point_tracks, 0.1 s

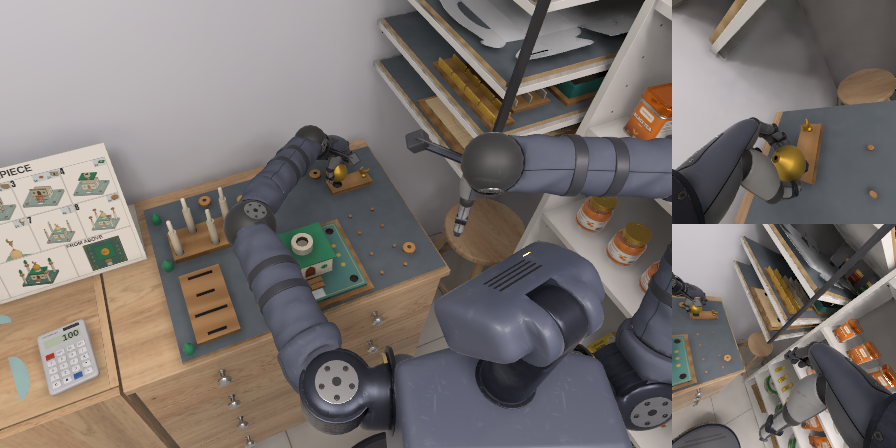R 219 -33 833, -2 61 79, 47 -69 55, 96, tips 15 -12 123, 21 106 124, 4 106 125, -13 107 122, -28 104 102. L 3 -144 1358, 0 57 82, -45 73 -51, 50, tips 15 -13 124, 24 -77 126, 6 -78 125, -10 -40 61, -21 -39 55. Base. Camera 1077, 2 -61 -79
0: (489.1, 149.3, 0.738)
1: (457.8, 227.6, 0.802)
2: (481.2, 179.7, 0.865)
3: (0.015, -0.012, 0.123)
4: (0.021, 0.106, 0.124)
5: (0.004, 0.106, 0.125)
6: (-0.013, 0.107, 0.122)
7: (-0.028, 0.104, 0.102)
10: (336.4, 136.6, 1.259)
11: (330.2, 177.8, 1.340)
12: (342.1, 160.1, 1.375)
13: (0.015, -0.013, 0.124)
14: (0.024, -0.077, 0.126)
15: (0.006, -0.078, 0.125)
16: (-0.010, -0.040, 0.061)
17: (-0.021, -0.039, 0.055)
base: (0.000, 0.000, 0.000)

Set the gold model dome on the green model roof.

0: (489.0, 149.6, 0.738)
1: (457.7, 227.9, 0.801)
2: (481.1, 179.9, 0.864)
10: (331.8, 134.4, 1.210)
11: (327.2, 175.4, 1.294)
12: (336.9, 161.0, 1.322)
13: (0.016, -0.031, 0.122)
14: (0.023, -0.068, 0.124)
15: (0.006, -0.068, 0.123)
16: (-0.010, -0.041, 0.058)
17: (-0.021, -0.041, 0.053)
